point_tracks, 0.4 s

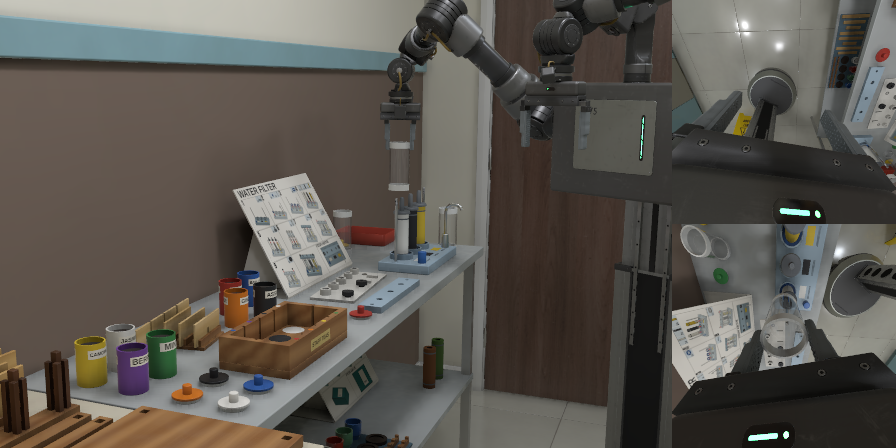R 180 -221 2317, -1 99 17, 99 3 -10, 56. L 439 -165 1655, 0 99 17, -79 -10 61, 110. Base. Camera 528, 0 -99 -17
0: (399.7, 101.8, 2.296)
1: (385.2, 144.5, 2.321)
2: (412.3, 144.9, 2.313)
10: (554.8, 81.0, 1.635)
11: (522.5, 140.0, 1.695)
12: (583.7, 142.5, 1.616)
base: (0.000, 0.000, 0.000)

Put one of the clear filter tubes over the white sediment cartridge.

0: (402.0, 119.5, 2.300)
1: (389.7, 162.1, 2.324)
2: (413.2, 162.3, 2.316)
10: (554.1, 81.1, 1.636)
11: (521.8, 140.1, 1.695)
12: (582.9, 142.6, 1.616)
